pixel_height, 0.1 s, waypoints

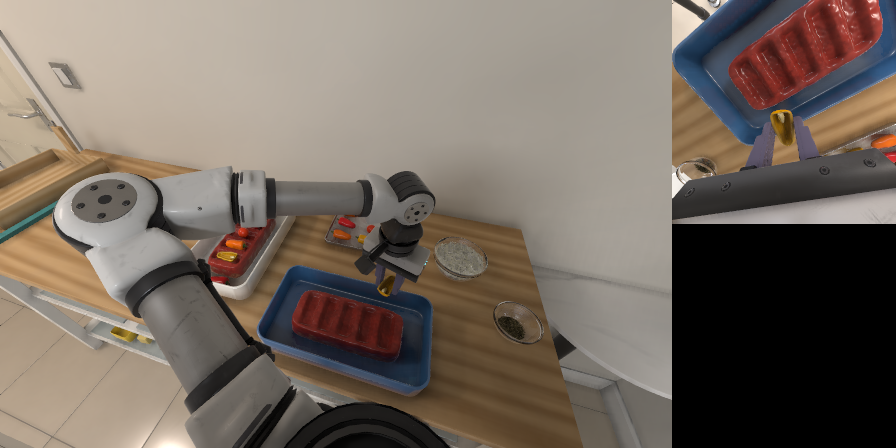R 109 473 325, 0 100 0, -82 0 57, 27. Base. Head 16 43. Camera 561, 0 68 73, 100 0 0

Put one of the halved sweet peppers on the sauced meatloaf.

R390318079499466500498 B500500500 E500500
